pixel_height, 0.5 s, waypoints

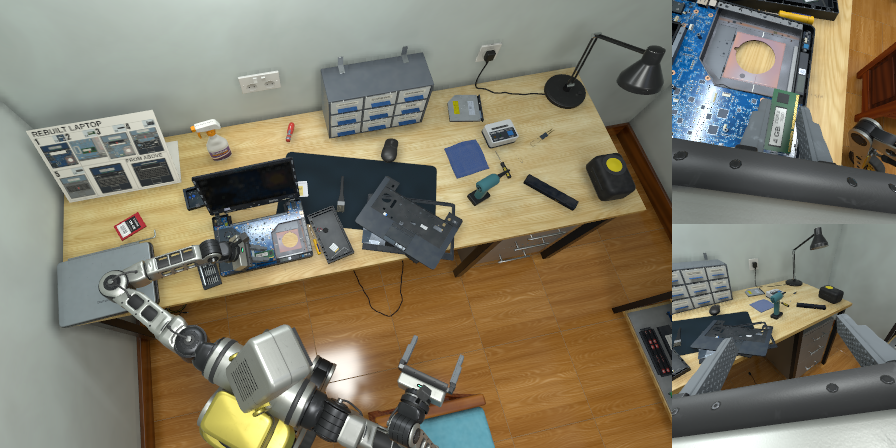R 262 1134 91, 47 16 87, 86 -28 -42, 110. L -244 1453 441, 69 70 16, 23 0 -97, 29. Base. Camera 1511, 1 93 36, 100 -1 0

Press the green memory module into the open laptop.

R436349377 L264255031499499501494 B500500500
